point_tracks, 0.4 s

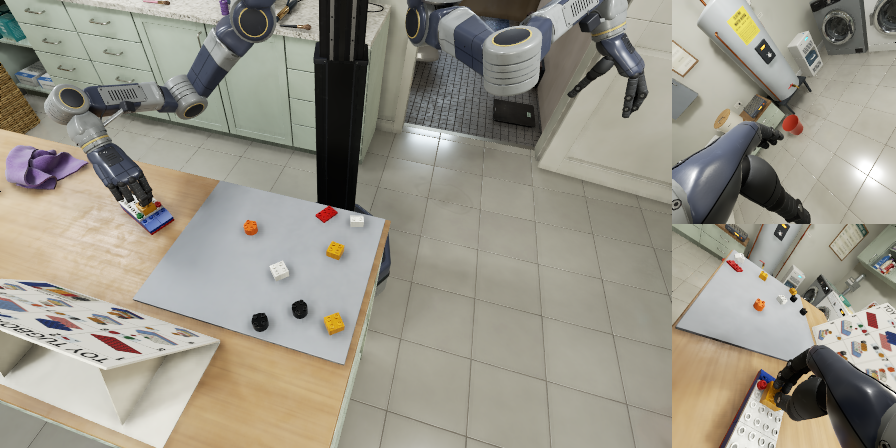R -457 -61 870, 3 70 72, 77 45 -46, 2, tips 14 39 124, 23 56 125, 6 56 125, -10 40 66, -21 39 60. L 596 -276 833, -2 65 76, -76 -50 41, 96, tips 15 12 123, 21 -106 124, 4 -106 125, -13 -107 122, -28 -104 102. Base. Camera 702, 2 -65 -76
0: (118.7, 155.0, 0.784)
1: (138.9, 195.3, 0.875)
2: (143.8, 199.0, 0.865)
3: (0.014, 0.039, 0.124)
4: (0.023, 0.056, 0.125)
5: (0.006, 0.056, 0.125)
6: (-0.010, 0.040, 0.066)
7: (-0.021, 0.039, 0.060)
10: (632.5, 47.0, 0.742)
11: (572.6, 91.8, 0.857)
12: (626.8, 110.5, 0.809)
13: (0.015, 0.012, 0.123)
14: (0.021, -0.106, 0.124)
15: (0.004, -0.106, 0.125)
16: (-0.013, -0.107, 0.122)
17: (-0.028, -0.104, 0.102)
base: (0.000, 0.000, 0.000)

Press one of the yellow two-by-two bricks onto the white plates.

0: (117.8, 156.7, 0.783)
1: (138.7, 196.1, 0.876)
2: (144.2, 200.4, 0.864)
3: (0.017, 0.036, 0.125)
4: (0.024, 0.055, 0.126)
5: (0.007, 0.056, 0.125)
10: (632.2, 47.3, 0.739)
11: (572.2, 92.2, 0.854)
12: (626.6, 111.0, 0.806)
base: (0.000, 0.000, 0.001)
